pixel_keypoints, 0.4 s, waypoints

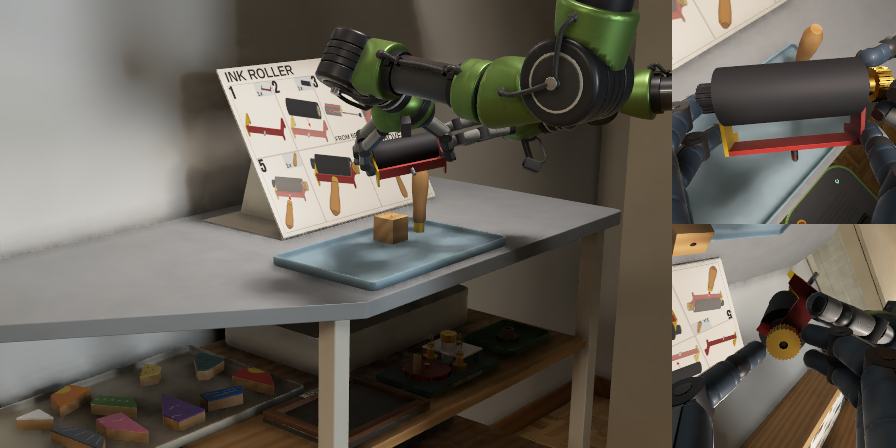R 175 -133 1726, -97 23 -12, 10 -12 -99, 28, tips 0 -23 146, 12 22 146, -12 23 147. L 103 -99 1688, 7 56 82, 99 -11 -1, 111, tips 0 69 146, 12 -67 147, -12 -51 147. Base. Camera 473, 1 -97 -25

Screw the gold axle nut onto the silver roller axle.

R687352501612382498615367505t500506499i500496500m500495499 L565323500604394500529406500t500476504i500523504m500523499 B500500500
